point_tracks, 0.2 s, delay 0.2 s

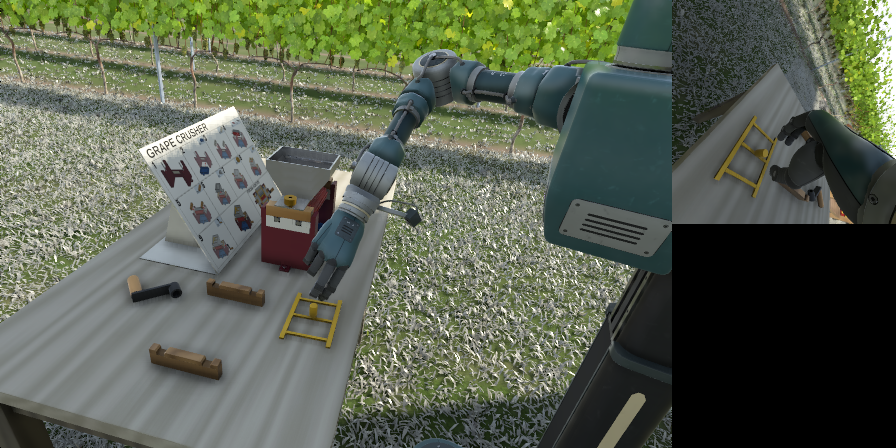R -25 111 746, -45 74 50, -20 46 -87, 40, tips 14 19 125, 24 74 126, 6 74 125, -10 40 66, -21 39 59. Base. Camera 1325, 8 -87 -48
0: (351.7, 235.9, 0.687)
1: (325.1, 273.6, 0.772)
2: (317.8, 292.4, 0.721)
3: (0.014, 0.019, 0.125)
4: (0.024, 0.074, 0.126)
5: (0.006, 0.074, 0.125)
6: (-0.010, 0.040, 0.066)
7: (-0.021, 0.039, 0.059)
base: (0.000, 0.000, 0.000)

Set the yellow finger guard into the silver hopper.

0: (350.7, 239.4, 0.684)
1: (323.1, 276.7, 0.768)
2: (316.2, 295.8, 0.717)
3: (0.014, 0.020, 0.124)
6: (-0.010, 0.040, 0.065)
7: (-0.021, 0.039, 0.058)
